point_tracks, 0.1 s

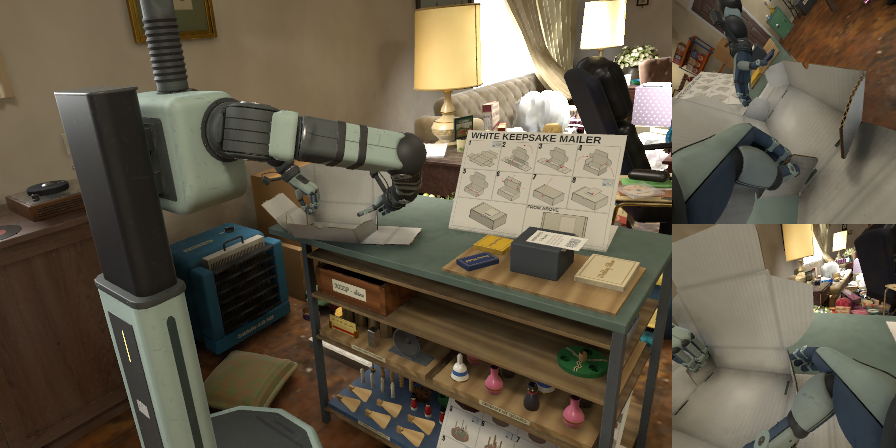R 95 -37 1463, -71 45 54, 52 -19 84, 81, tips 13 -23 96, 18 101 97, 3 102 98, -11 102 95. L -86 -41 1597, 11 90 41, -90 -9 42, 0, tips 13 -34 104, 16 -44 105, 4 -43 105, -10 -42 102. Base. Camera 1283, -9 -93 -35
0: (399.8, 190.2, 1.398)
1: (359.4, 213.4, 1.421)
2: (375.4, 207.6, 1.505)
3: (0.013, -0.023, 0.096)
4: (0.018, 0.101, 0.097)
5: (0.003, 0.102, 0.098)
6: (-0.011, 0.102, 0.095)
10: (302.8, 174.2, 1.548)
11: (305.2, 209.7, 1.601)
12: (310.7, 210.2, 1.593)
13: (0.013, -0.034, 0.104)
14: (0.016, -0.044, 0.105)
15: (0.004, -0.043, 0.105)
16: (-0.010, -0.042, 0.102)
base: (0.000, 0.000, 0.000)

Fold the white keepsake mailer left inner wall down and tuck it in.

0: (393.2, 190.5, 1.400)
1: (353.3, 214.2, 1.424)
2: (369.6, 207.9, 1.508)
3: (0.013, -0.022, 0.096)
4: (0.018, 0.101, 0.096)
5: (0.003, 0.101, 0.098)
10: (302.9, 175.0, 1.549)
11: (305.0, 210.5, 1.602)
12: (310.6, 211.0, 1.594)
13: (0.016, -0.058, 0.092)
14: (0.016, -0.029, 0.097)
15: (0.004, -0.036, 0.101)
16: (-0.010, -0.039, 0.100)
